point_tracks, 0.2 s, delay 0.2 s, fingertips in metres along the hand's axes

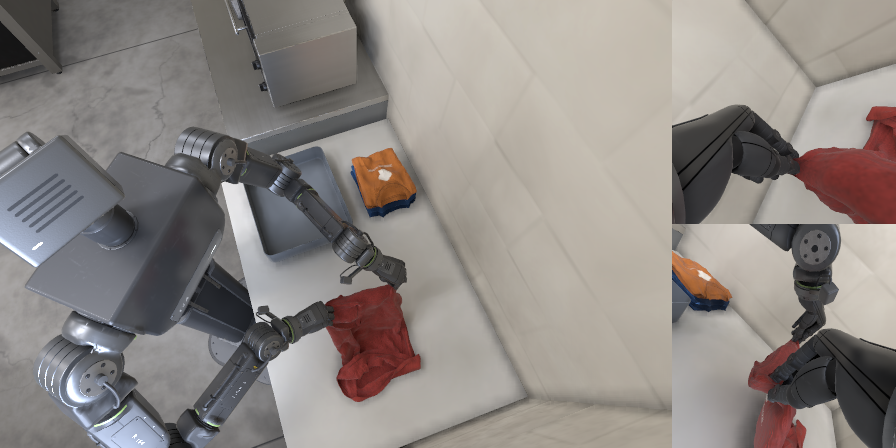R -30 234 994, 36 19 91, 78 -59 -18, 1, tips 12 30 106, 19 43 106, 3 43 107, -11 39 103, -24 40 92. L 162 165 1017, 26 46 85, -89 -23 39, 0, tips 13 -33 106, 19 -43 106, 2 -40 105, -10 -38 102, -23 -40 92. Base. Camera 1208, -5 -40 -92
0: (304.0, 311.6, 0.885)
1: (320.6, 312.8, 0.996)
2: (326.7, 308.5, 0.992)
3 thumb: (0.012, 0.030, 0.106)
4 index: (0.019, 0.043, 0.106)
5 middle: (0.003, 0.043, 0.107)
6 ring: (-0.011, 0.039, 0.103)
7 little: (-0.024, 0.040, 0.092)
10: (388.1, 267.8, 0.915)
11: (390.6, 282.3, 1.021)
12: (397.6, 284.5, 1.013)
13 thumb: (0.013, -0.033, 0.106)
14 index: (0.019, -0.043, 0.106)
15 middle: (0.002, -0.040, 0.105)
16 ring: (-0.010, -0.038, 0.102)
17 little: (-0.023, -0.040, 0.092)
base: (0.000, 0.000, 0.000)

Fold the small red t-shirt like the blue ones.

0: (305.0, 330.8, 0.803)
1: (326.7, 327.3, 0.912)
2: (332.8, 323.0, 0.907)
3 thumb: (0.016, 0.059, 0.093)
4 index: (0.016, 0.027, 0.099)
5 middle: (0.004, 0.034, 0.102)
6 ring: (-0.011, 0.038, 0.102)
10: (397.0, 276.9, 0.835)
11: (403.5, 294.4, 0.935)
12: (410.9, 297.2, 0.924)
13 thumb: (0.016, -0.061, 0.093)
14 index: (0.016, -0.028, 0.100)
15 middle: (0.004, -0.033, 0.101)
16 ring: (-0.010, -0.039, 0.102)
